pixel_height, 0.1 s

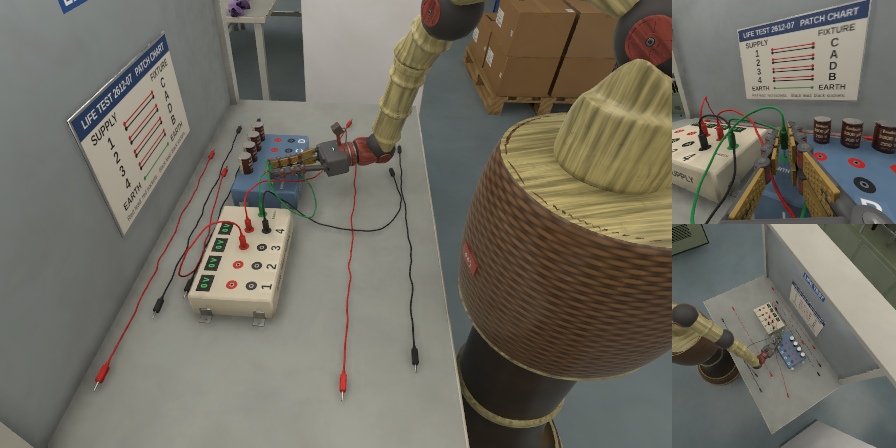R -147 625 876, -96 7 -28, -28 0 96, 11. Base. Camera 730, 0 68 73, 100 0 0

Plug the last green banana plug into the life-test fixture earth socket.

R275169105500500500489 B500500500
